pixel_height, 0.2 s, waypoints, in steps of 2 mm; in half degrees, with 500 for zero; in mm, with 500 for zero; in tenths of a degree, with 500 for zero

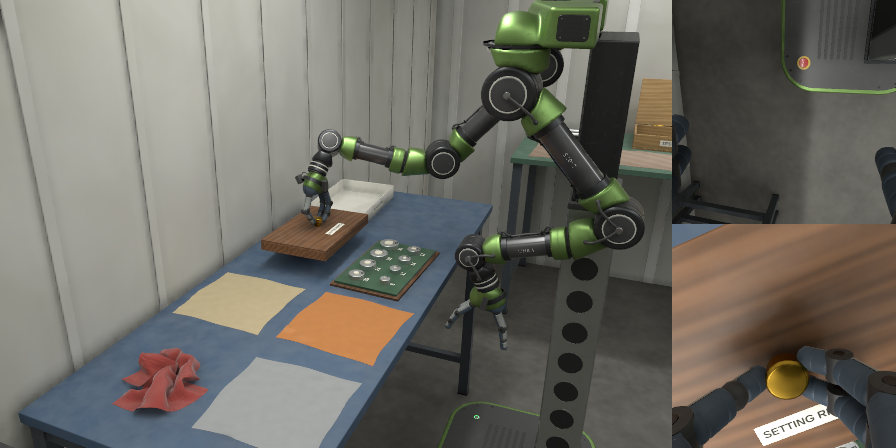R -67 712 1799, 2 100 3, 64 -4 76, 19, tips 0 -18 144, 12 18 146, -12 18 146. L 360 887 1411, -15 98 14, 86 19 -46, 126, tips 0 75 145, 12 -74 147, -12 -74 147. Base. Camera 1690, 0 38 93, 100 1 0

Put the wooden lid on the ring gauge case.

R327219490500502500486t500521490i500481493m500482493 L476332402500500500500 B500500500
